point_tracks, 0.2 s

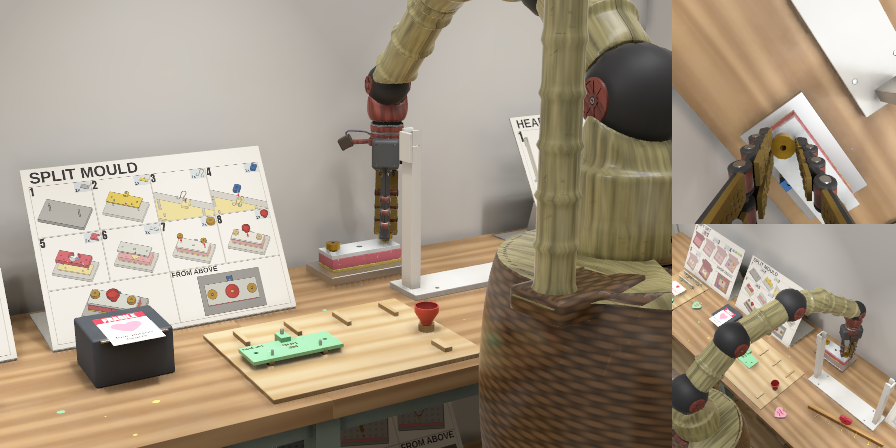R 96 5 1956, 0 97 26, -10 25 -96, 25. Camera 604, -1 -96 -26
0: (385.4, 165.2, 1.926)
1: (384.9, 222.7, 1.978)
2: (383.8, 228.6, 1.935)

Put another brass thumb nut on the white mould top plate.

0: (385.5, 165.2, 1.926)
1: (385.2, 222.0, 1.983)
2: (383.8, 229.3, 1.930)
